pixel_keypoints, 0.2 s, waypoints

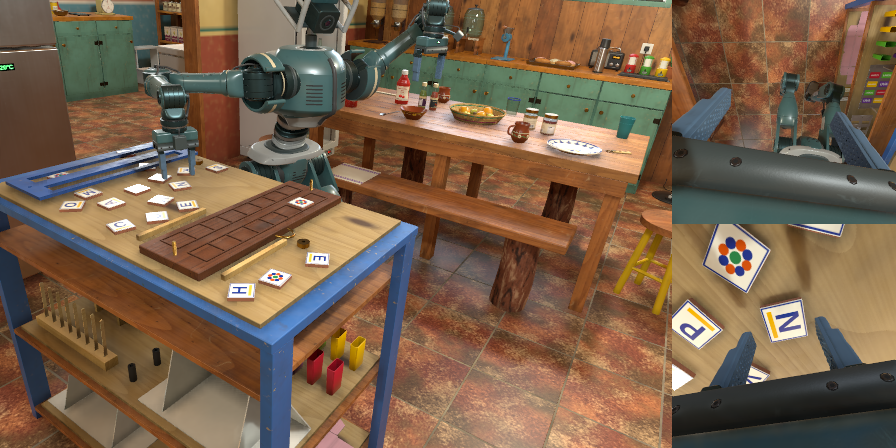R -440 -144 1380, -6 90 43, 82 -20 53, 66. L 297 -481 1610, -7 90 43, -73 25 -64, 110. Base. Camera 557, 7 -90 -43

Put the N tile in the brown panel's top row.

R340364502328430503358423503 L595220500 B500500500
